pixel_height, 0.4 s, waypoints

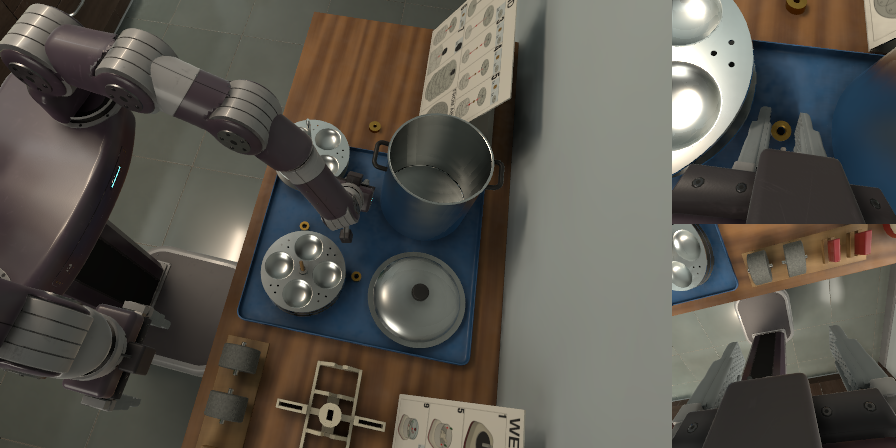R -265 630 64, 0 100 0, -24 0 -97, 94. L 49 942 500, 20 73 65, 96 1 -29, 29. Base. Camera 971, 0 92 39, 100 0 0

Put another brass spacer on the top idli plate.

R142359341 L356183022500500500500 B501499500
